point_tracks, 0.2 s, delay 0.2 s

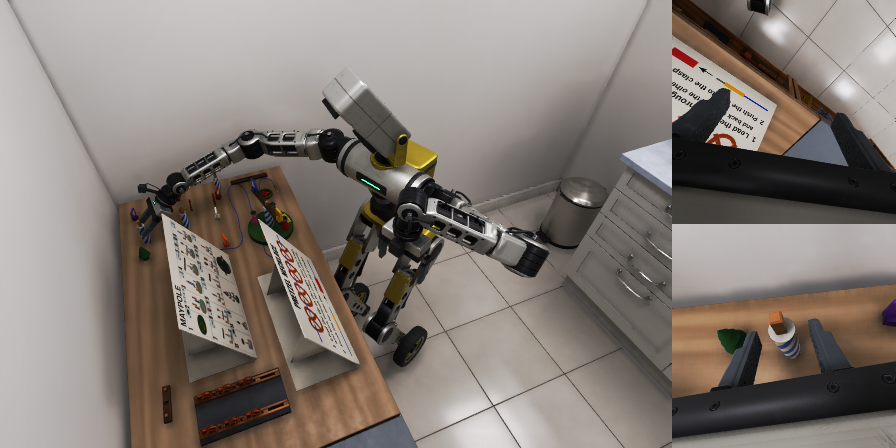R -683 12 1492, -66 72 20, -50 -62 61, 52. L 164 103 1060, 0 70 72, 72 49 -48, 110. Base. Camera 1147, -1 -70 -72
0: (161.9, 201.4, 1.468)
1: (144.6, 232.7, 1.470)
2: (140.1, 220.0, 1.514)
10: (405.8, 231.5, 0.974)
11: (421.5, 278.4, 1.028)
12: (380.3, 250.6, 1.091)
base: (0.000, 0.000, 0.000)

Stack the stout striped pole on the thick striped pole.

0: (160.0, 203.8, 1.470)
1: (142.5, 235.0, 1.472)
2: (138.2, 222.2, 1.516)
10: (405.9, 231.5, 0.974)
11: (421.6, 278.4, 1.028)
12: (380.3, 250.5, 1.091)
